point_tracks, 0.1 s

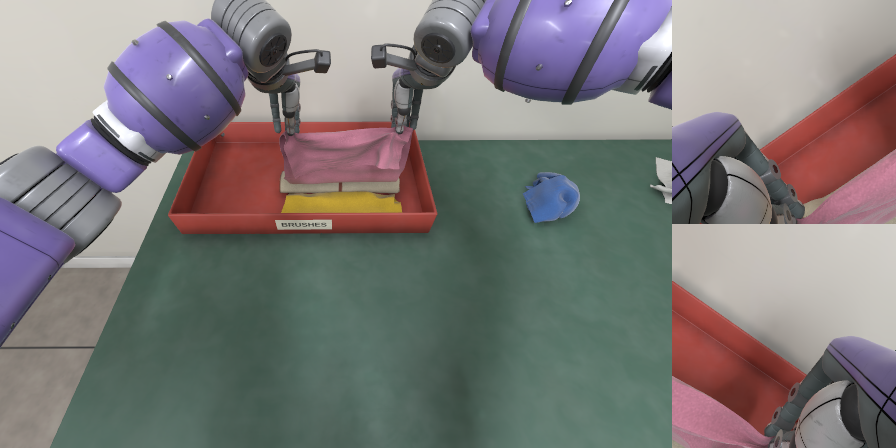R 119 -187 555, 0 64 77, -1 -77 64, 0, tips 14 42 124, 21 51 126, 2 50 125, -13 47 122. L -84 -183 560, 0 64 77, 1 77 -64, 0, tips 12 -45 123, 22 -48 125, 6 -54 126, -13 -47 122. Base. Head 0 54. Camera 549, 0 -59 -81
0: (410.3, 55.7, 0.463)
1: (398.6, 127.0, 0.548)
2: (397.1, 121.2, 0.561)
3: (0.014, 0.042, 0.124)
4: (0.021, 0.051, 0.126)
5: (0.002, 0.050, 0.125)
6: (-0.013, 0.047, 0.122)
10: (282.7, 60.0, 0.468)
11: (290.7, 130.0, 0.553)
12: (291.7, 124.1, 0.566)
13: (0.012, -0.045, 0.123)
14: (0.022, -0.048, 0.125)
15: (0.006, -0.054, 0.126)
16: (-0.013, -0.047, 0.122)
base: (0.000, 0.000, 0.000)
head: (0.001, 0.944)

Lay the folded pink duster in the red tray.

0: (408.1, 71.4, 0.476)
1: (398.2, 141.9, 0.552)
2: (396.6, 136.9, 0.566)
3: (0.021, 0.080, 0.102)
4: (0.018, 0.025, 0.113)
5: (0.005, 0.039, 0.119)
6: (-0.013, 0.048, 0.122)
10: (284.1, 74.8, 0.480)
11: (291.0, 144.3, 0.556)
12: (292.0, 139.2, 0.571)
13: (0.020, -0.080, 0.102)
14: (0.019, -0.026, 0.113)
15: (0.005, -0.041, 0.118)
16: (-0.013, -0.048, 0.122)
head: (-0.001, 0.944)
